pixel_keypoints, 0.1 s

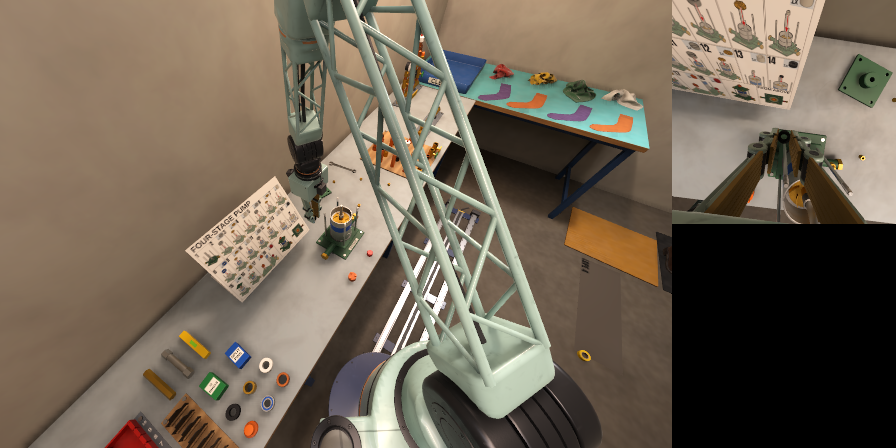R -92 -36 998, -1 57 82, 54 -69 48, 22. Base. Head -2 55. Camera 1762, 0 -58 -82

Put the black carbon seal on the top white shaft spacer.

R477441452478476459482470453 B500500500
